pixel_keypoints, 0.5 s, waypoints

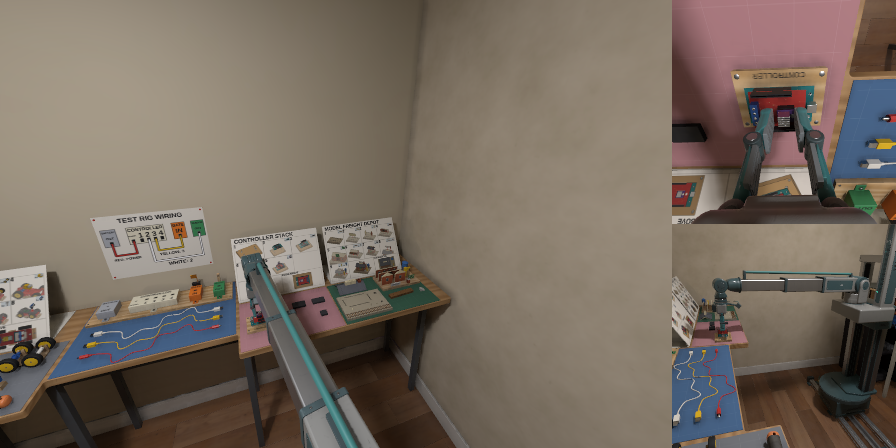R -315 358 1103, 1 92 39, -94 14 -31, 24. Base. Camera 1623, 0 -92 -38

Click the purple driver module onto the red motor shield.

R419588494429622496415626492 B500500500
